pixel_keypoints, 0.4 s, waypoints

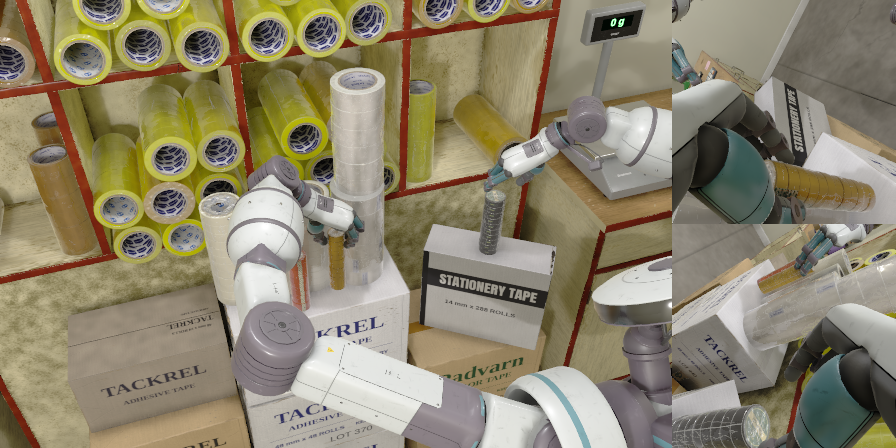R 412 -99 1672, -16 41 90, -95 18 -26, 45, tips 21 13 153, 22 102 154, 8 54 93. L 0 36 1599, 7 48 87, -100 0 8, 34, tips 22 -30 154, 30 -85 154, 6 -83 155. Camera 2122, -4 -77 -64

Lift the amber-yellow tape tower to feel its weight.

R687402500t500500500i500500500m500500500 L495478496490517496507517497t501489498i500506499m500505499
